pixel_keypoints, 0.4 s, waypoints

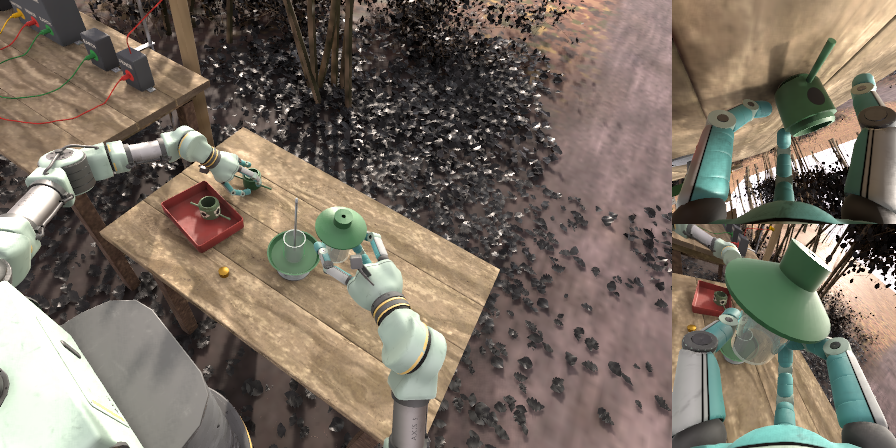R 30 35 721, -35 -62 70, 94 -21 28, 38, tips 0 -62 151, 8 6 142, -7 6 141. L -264 -125 1198, 54 37 76, -25 -79 56, 74, tips 0 87 145, 21 -12 147, -21 -12 146. Base. Camera 1661, 11 -60 -79

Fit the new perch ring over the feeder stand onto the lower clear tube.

R542596500504530502525522497t500510501i497495497m503495497 L386411500413426497417453504t500490504i494503498m506503498 B500499500
